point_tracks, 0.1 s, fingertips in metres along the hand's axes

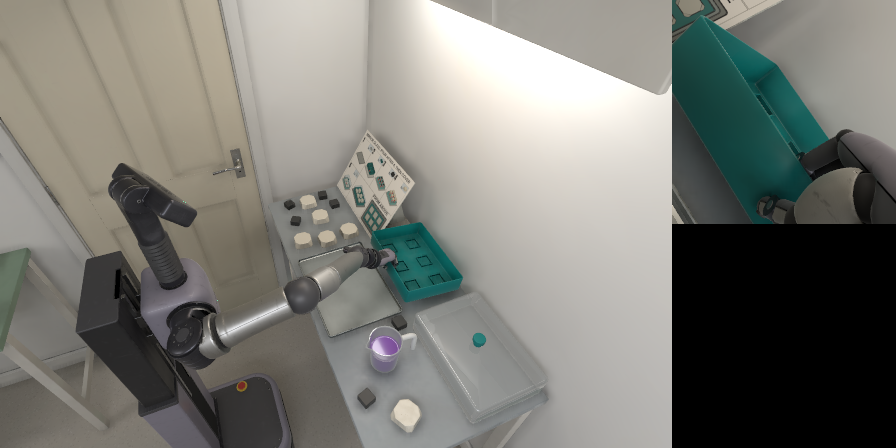R 181 147 1335, 25 61 75, 80 -56 20, 0, tips 14 34 103, 17 44 105, 4 42 104, -11 39 102. Base. Camera 1099, -3 -73 -68
0: (381.2, 245.7, 1.245)
1: (384.3, 266.6, 1.333)
2: (388.7, 263.3, 1.337)
3 thumb: (0.014, 0.034, 0.103)
4 index: (0.017, 0.044, 0.105)
5 middle: (0.004, 0.042, 0.104)
6 ring: (-0.011, 0.039, 0.102)
base: (0.000, 0.000, 0.000)

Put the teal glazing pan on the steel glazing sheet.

0: (373.3, 240.9, 1.199)
1: (377.1, 262.9, 1.287)
2: (381.7, 259.5, 1.291)
3 thumb: (0.018, 0.068, 0.081)
4 index: (0.016, 0.022, 0.092)
5 middle: (0.004, 0.031, 0.098)
6 ring: (-0.009, 0.036, 0.100)
